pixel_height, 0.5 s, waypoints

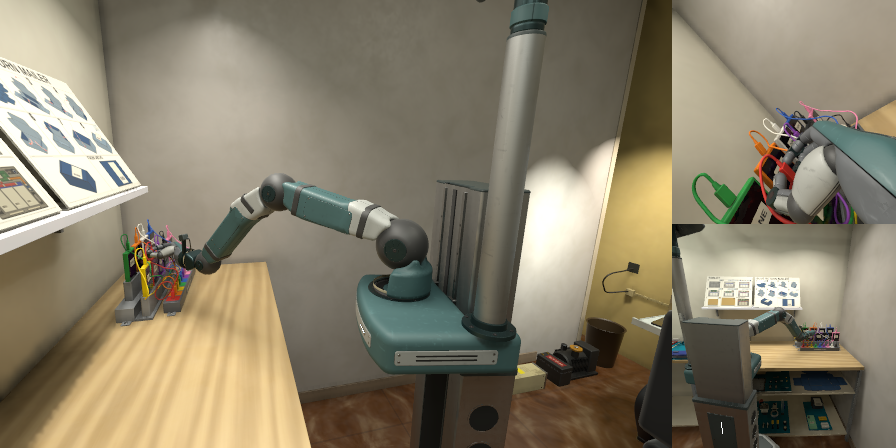R -610 326 1039, -98 6 -19, -19 -3 98, 6, tips 18 32 106, 18 62 107, 6 44 73. Base. Camera 501, 1 20 98, 100 -3 0

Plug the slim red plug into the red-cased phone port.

R169245193500507500506t500495500i499504500m500500500 B500500500
